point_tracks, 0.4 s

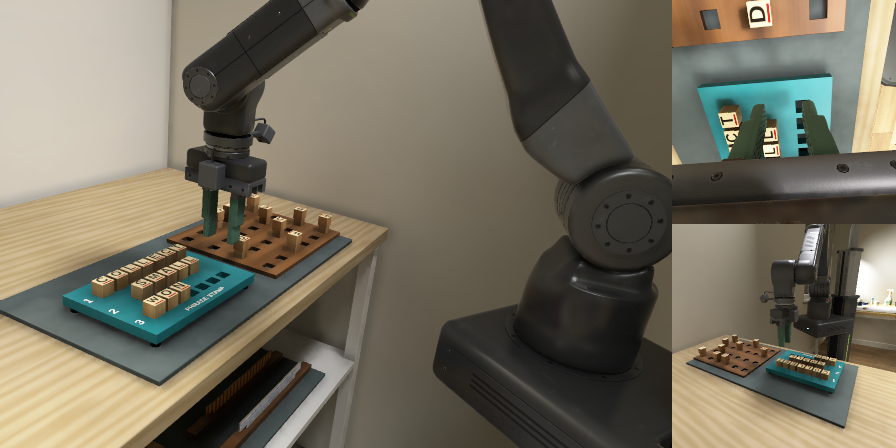R -174 11 824, -14 93 34, 90 26 -35, 33. Base. Camera 403, 13 -93 -34
0: (226.2, 153.5, 0.784)
1: (206.4, 226.0, 0.833)
2: (235.2, 235.2, 0.815)
base: (0.000, 0.000, 0.000)

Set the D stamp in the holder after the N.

0: (247.2, 154.4, 0.863)
1: (228.3, 220.4, 0.913)
2: (255.0, 228.6, 0.895)
